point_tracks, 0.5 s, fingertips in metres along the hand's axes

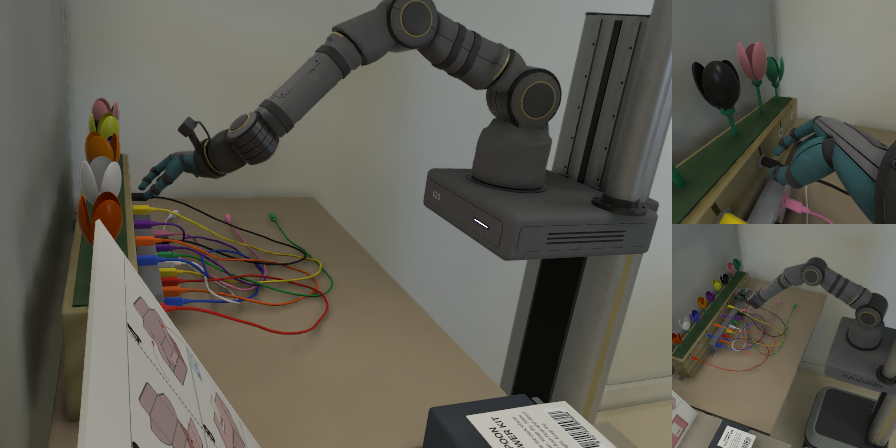R -315 -57 997, -76 64 -4, -35 -36 87, 6, tips 10 26 105, 19 52 105, 5 38 53. Base. Camera 413, 10 -94 -33
0: (202.3, 143.2, 1.002)
1: (147.5, 191.3, 0.986)
2: (146.4, 186.5, 1.008)
3 thumb: (0.010, 0.026, 0.105)
4 index: (0.019, 0.052, 0.105)
5 middle: (0.005, 0.038, 0.053)
base: (0.000, 0.000, 0.000)

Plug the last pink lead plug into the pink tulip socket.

0: (209.8, 111.6, 1.009)
1: (175.8, 173.8, 1.018)
2: (168.1, 165.4, 1.035)
3 thumb: (0.013, 0.023, 0.105)
4 index: (0.014, 0.055, 0.105)
5 middle: (0.005, 0.036, 0.061)
